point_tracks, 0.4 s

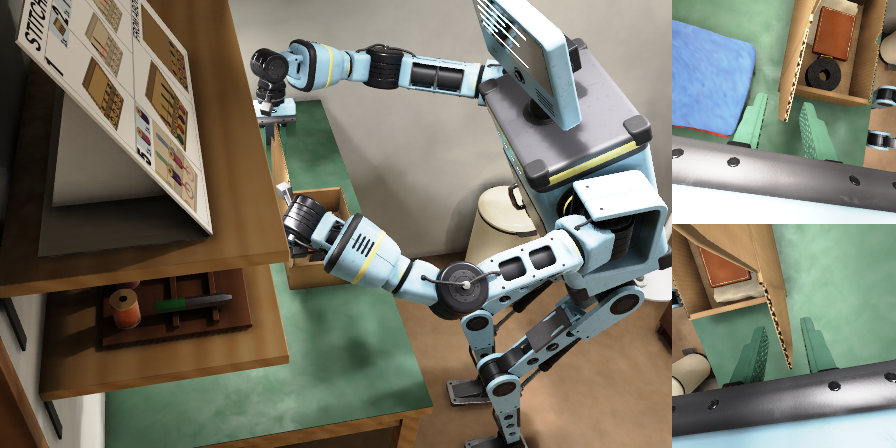R -153 -181 1743, 0 88 47, -98 9 -16, 35. L -90 44 1494, -14 25 96, 98 -9 17, 35. Base. Camera 1255, 5 -73 -68
0: (270.3, 101.5, 1.687)
1: (283.7, 148.0, 1.748)
2: (261.3, 149.7, 1.739)
10: (297.5, 230.2, 1.379)
11: (305.2, 242.6, 1.499)
12: (279.2, 245.1, 1.489)
base: (0.000, 0.000, 0.000)

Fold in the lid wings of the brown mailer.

0: (270.3, 101.4, 1.687)
1: (276.7, 148.5, 1.745)
2: (268.5, 149.1, 1.742)
10: (297.1, 230.0, 1.380)
11: (296.6, 243.2, 1.496)
12: (287.1, 244.1, 1.493)
